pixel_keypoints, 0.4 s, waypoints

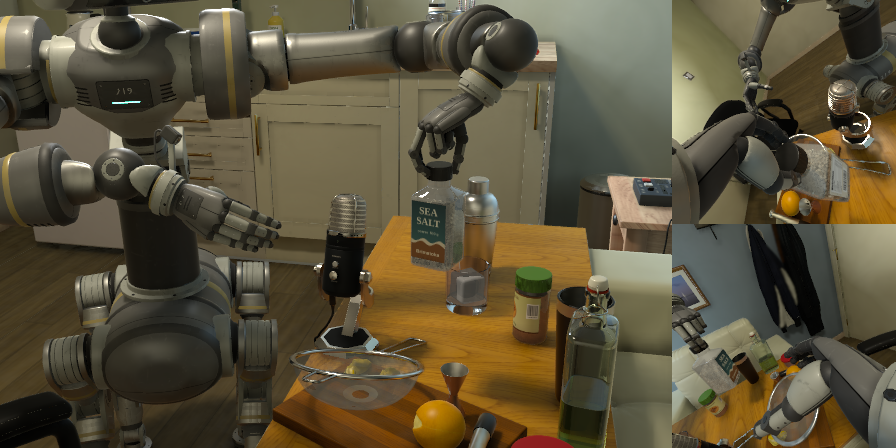R -111 -9 1022, 78 26 57, 50 28 -82, 81, tips 12 -10 103, 18 89 104, 3 90 105, -11 90 102, -23 85 87. L 154 -84 1073, 2 94 34, 99 -8 15, 31, tips 11 -16 104, 21 -60 105, 6 -60 105, -9 -36 47, -18 -35 43. Camera 1253, -3 -94 -34

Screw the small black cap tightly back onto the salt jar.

R316441487382463488409492487t500500500i500500500m500500500r500499500l499502498 L659305519664419522647424514t505469489i498515496m499514495r500500500l501501501
